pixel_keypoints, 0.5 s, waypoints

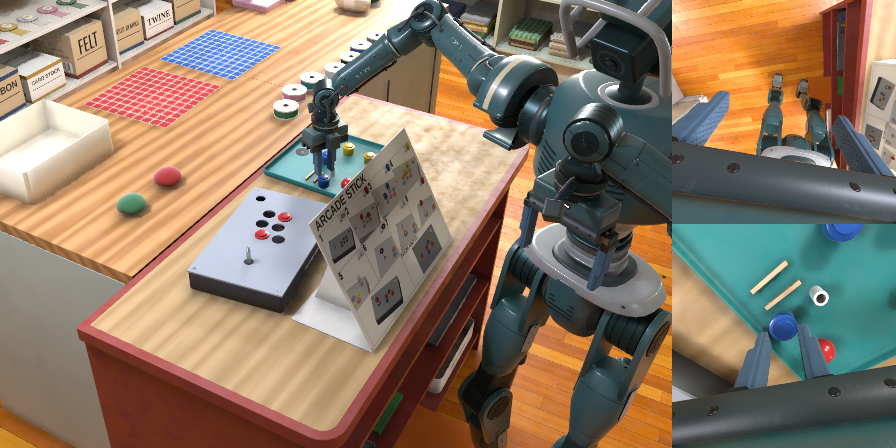R -30 -143 1939, -3 80 61, 81 -34 48, 29. L 321 50 1088, -3 80 60, -64 -48 60, 110. Base. Camera 1114, 2 -80 -60

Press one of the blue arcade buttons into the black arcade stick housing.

R488364506480429506495420506 L739448500 B500500500
